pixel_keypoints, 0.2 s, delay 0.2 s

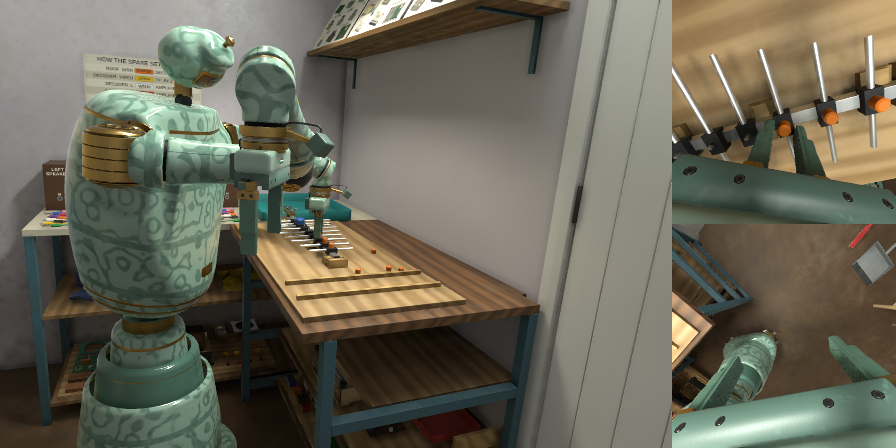R -104 15 654, -6 97 23, -14 22 -97, 110. L -57 30 1465, -6 97 23, -14 22 -97, 25. Base. Camera 440, 6 -97 -23

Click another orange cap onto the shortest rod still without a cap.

L483453499480512495484506502
